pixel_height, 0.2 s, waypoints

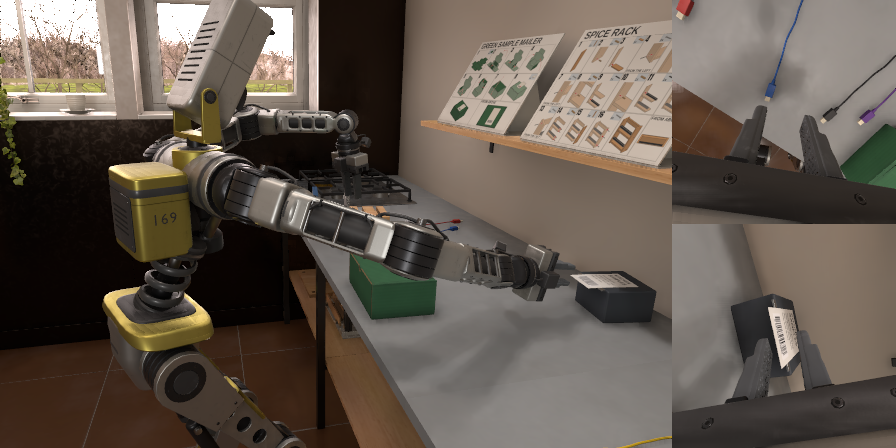R 508 414 1038, 88 20 44, 21 -98 1, 27. L 52 330 1450, 11 99 9, 60 0 -80, 35. Base. Camera 511, 0 28 96, 100 -1 0

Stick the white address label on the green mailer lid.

R572277084500500495500 L352192181 B500500500
